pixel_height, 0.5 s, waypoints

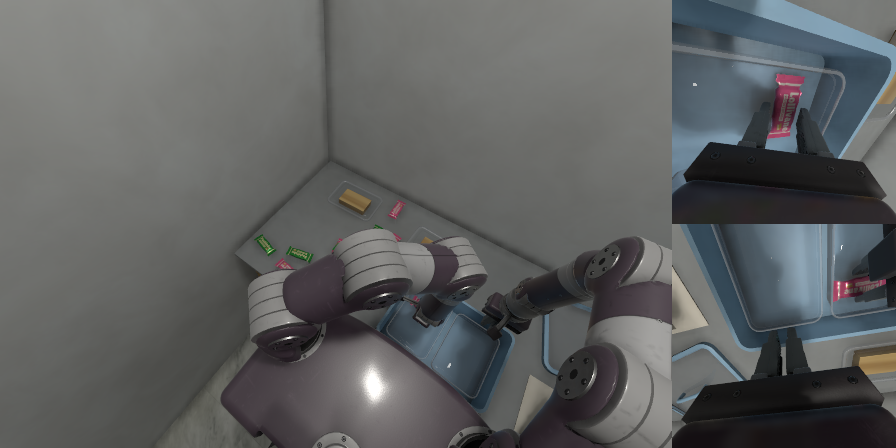R 432 806 207, 0 100 0, -78 0 63, 12. L 292 905 276, 24 93 29, 58 -38 72, 38. Base. Camera 937, 0 83 56, 100 0 0

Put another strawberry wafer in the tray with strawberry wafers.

R488322130 L426308057498500500500 B500500500
